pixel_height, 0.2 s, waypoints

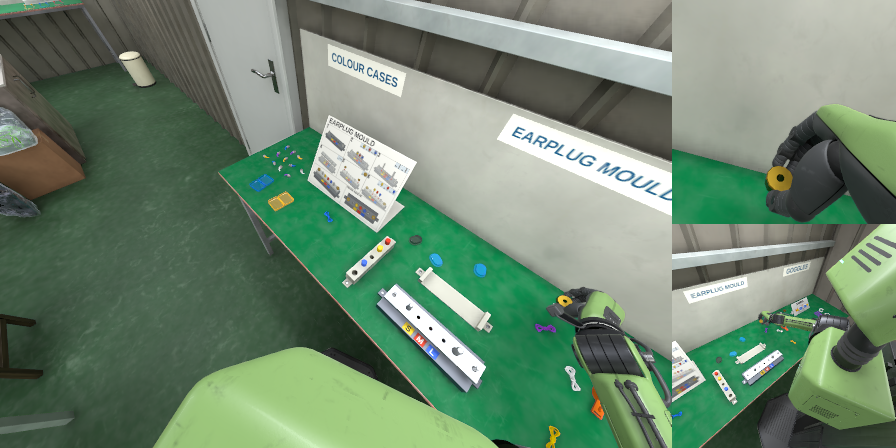R 582 577 170, 21 90 37, 82 -37 44, 22, tips 16 28 124, 24 66 126, 6 65 125, -10 42 56. Base. Camera 691, 0 81 58, 100 0 0

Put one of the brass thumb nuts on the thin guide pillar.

R565301115500500500485t501516495i499492498m499492497r500499500 B493500513
